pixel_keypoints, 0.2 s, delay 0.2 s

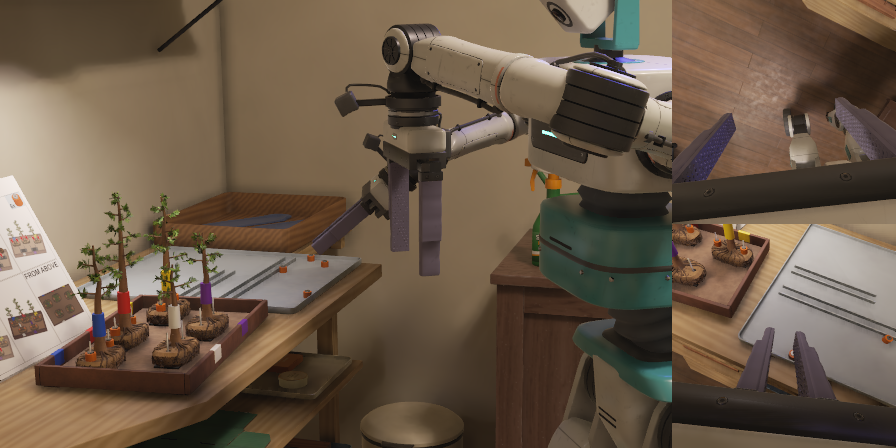R -27 37 2046, -75 64 16, 4 -20 98, 25. L 100 38 1433, 2 98 20, -21 -19 96, 128. Base. Camera 559, -2 -98 -20

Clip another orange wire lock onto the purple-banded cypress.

R519482501469547514478538512 L576404500 B500500500
